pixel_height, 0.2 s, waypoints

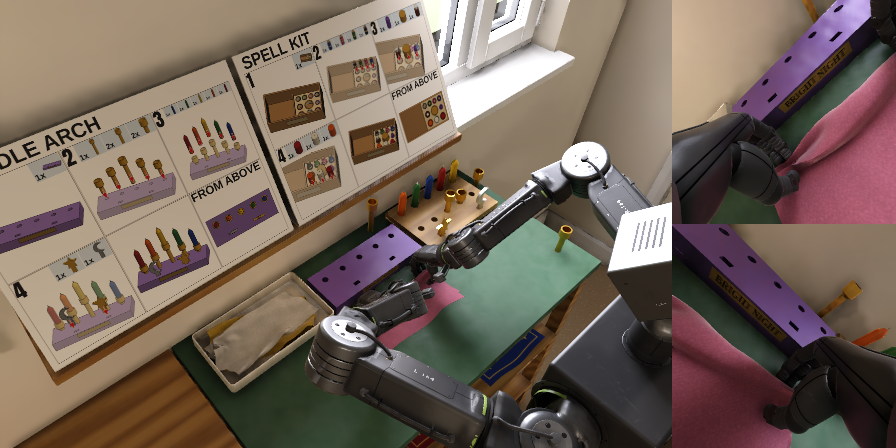R 217 1078 860, 1 100 -1, -65 2 76, 28, tips 13 20 104, 18 60 105, 3 61 105, -11 60 103, -23 62 92. L 90 1078 735, 1 100 -1, 65 -1 -76, 15, tips 14 -30 102, 17 -56 104, 3 -60 104, -11 -60 102, -23 -61 92. Base. Camera 1091, 0 72 70, 100 0 0

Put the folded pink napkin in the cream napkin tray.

R423276014500500500490t500503500i500498500m501500500r500496500l500497500 L374318013501500501485t501492498i499508498m500508499r500507500l500509500 B500499500
